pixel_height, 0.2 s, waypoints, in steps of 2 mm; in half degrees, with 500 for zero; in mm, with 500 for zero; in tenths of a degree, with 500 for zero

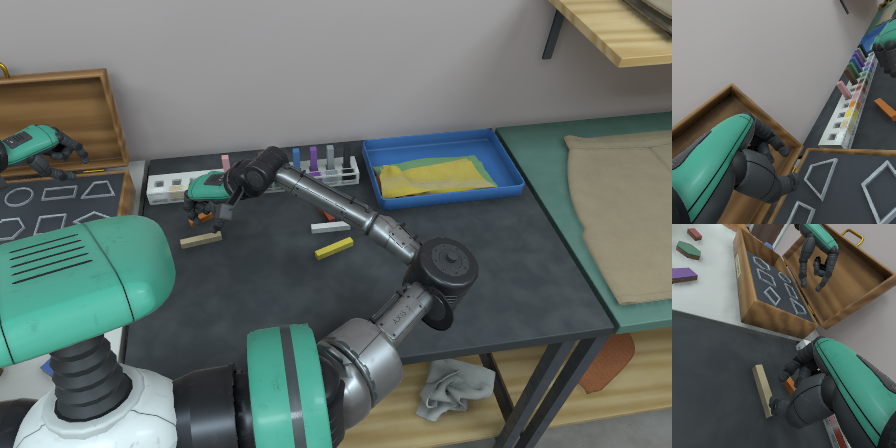R -246 739 720, -18 98 6, -91 -19 38, 10, tips 16 29 123, 16 64 125, 6 43 73, -10 40 65, -21 39 58. L -498 666 801, 29 88 37, -55 47 -69, 12, tips 15 -28 125, 16 -67 126, 6 -43 74, -10 -40 66, -22 -39 59. Base. Camera 1593, 1 72 70, 100 -1 0

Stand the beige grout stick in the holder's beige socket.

R206222427492512504505t499496501i500504501m500500501r500500501l500500501 L075166463500500500499t500500500i500500500m500500499r500500500l500500500 B500500500
